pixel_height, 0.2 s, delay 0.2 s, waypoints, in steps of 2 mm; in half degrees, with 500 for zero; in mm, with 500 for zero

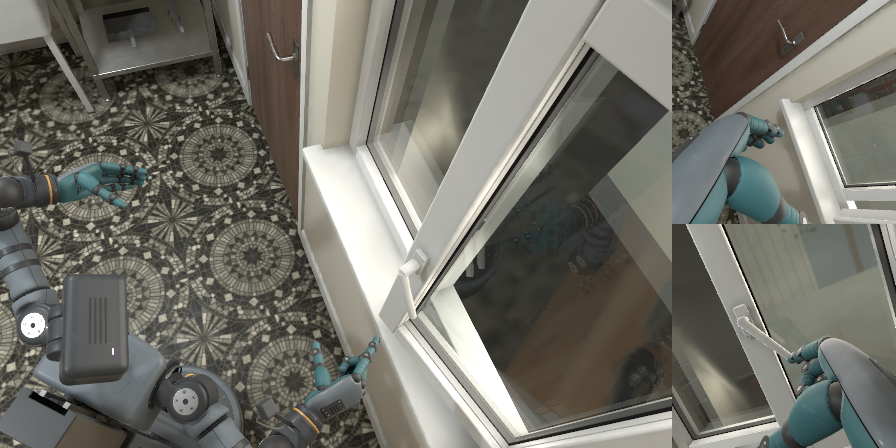R 88 924 241, 14 33 93, 93 -38 0, 72, tips 15 -12 123, 15 106 124, 6 44 74, -10 40 67, -21 39 60. L -358 922 560, 96 22 -17, -7 -41 -91, 96, tips 15 12 123, 21 -106 124, 4 -106 125, -13 -107 122, -28 -104 102. Camera 2147, 7 88 47, 100 -8 0

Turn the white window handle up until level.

R345345611502506497493t500505502i500495502m500500501r500499500l500500500 L130187612
